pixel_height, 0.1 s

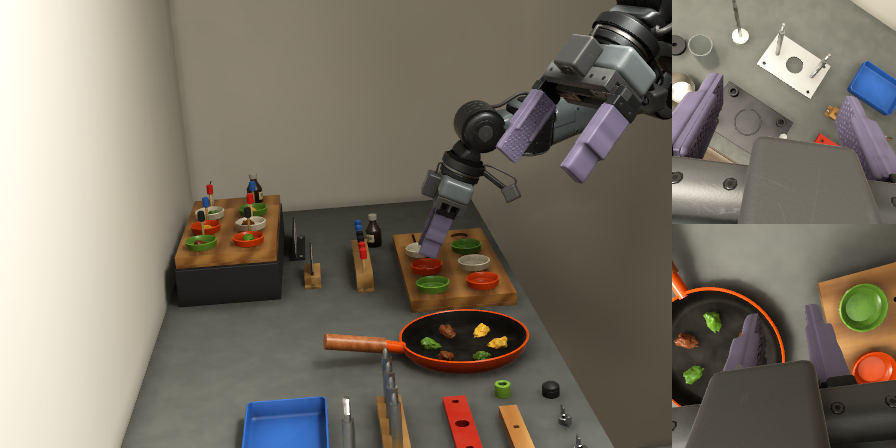R 111 538 1552, -42 91 2, 5 0 100, 35. L 187 253 975, -63 71 -32, -45 0 90, 94. Base. Camera 673, -2 30 95, 100 7 0

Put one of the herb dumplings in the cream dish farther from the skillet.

R429267111501505504499 L543154420 B500500500
